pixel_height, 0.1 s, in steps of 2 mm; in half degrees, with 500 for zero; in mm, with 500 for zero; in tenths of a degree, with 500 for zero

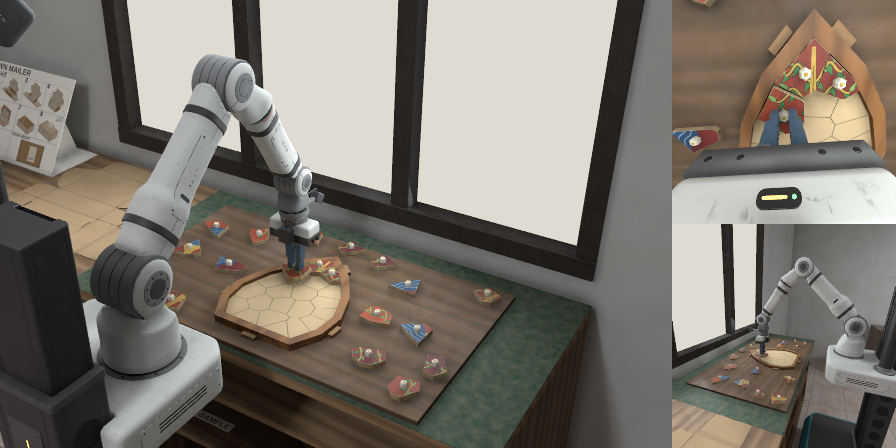R -96 1050 1676, 1 100 0, 85 -1 -53, 13. Base. Camera 1849, 0 49 87, 100 0 0

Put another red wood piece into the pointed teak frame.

R295265396500500500493 B500500500
